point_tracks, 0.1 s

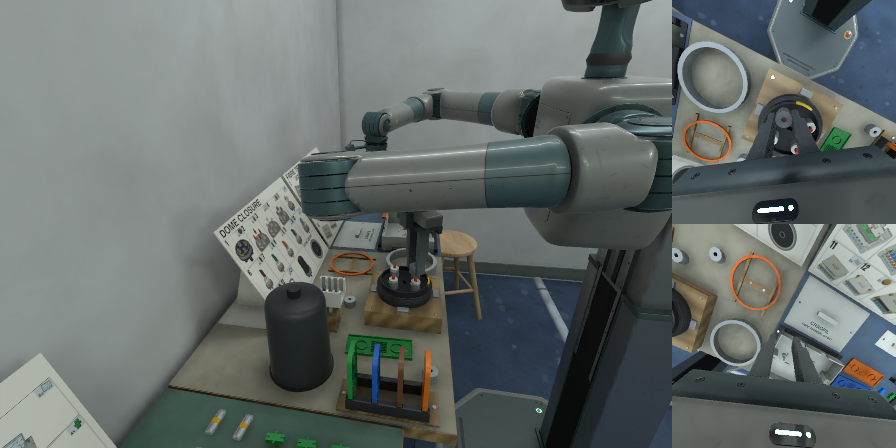R 130 -63 1170, 4 91 41, -12 -41 91, 30. L 207 110 922, 4 91 42, 36 38 -85, 29. Base. Camera 601, -4 -91 -41
0: (374.9, 168.4, 1.121)
1: (376.3, 206.7, 1.148)
2: (372.9, 201.3, 1.193)
10: (417.3, 223.4, 0.872)
11: (420.0, 270.1, 0.901)
12: (409.5, 261.0, 0.943)
base: (0.000, 0.000, 0.000)

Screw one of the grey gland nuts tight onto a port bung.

0: (374.9, 168.4, 1.120)
1: (376.3, 206.7, 1.148)
2: (373.0, 201.2, 1.193)
10: (418.2, 224.0, 0.871)
11: (419.4, 269.6, 0.905)
12: (411.4, 262.6, 0.937)
